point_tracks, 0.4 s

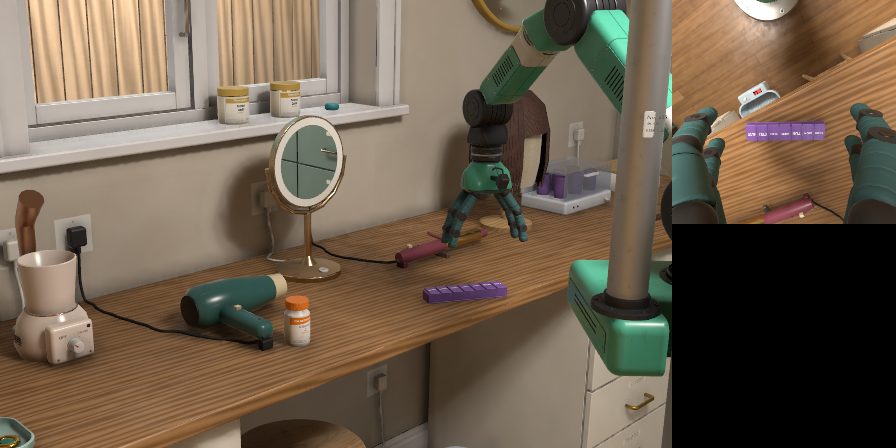R 291 24 1754, 1 97 22, -96 7 -25, 126, tips 18 -74 146, 18 74 147, -18 74 147, -18 -74 147. Camera 642, 0 -96 -26
0: (485.0, 174.8, 1.727)
1: (517.4, 232.6, 1.772)
2: (448.6, 238.0, 1.735)
3: (0.018, -0.074, 0.146)
4: (0.018, 0.074, 0.147)
5: (-0.018, 0.074, 0.147)
6: (-0.018, -0.074, 0.147)

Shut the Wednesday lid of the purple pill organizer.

0: (485.5, 172.9, 1.722)
1: (518.3, 231.0, 1.767)
2: (449.2, 236.4, 1.730)
3: (0.018, -0.074, 0.147)
5: (-0.018, 0.075, 0.146)
6: (-0.018, -0.074, 0.146)
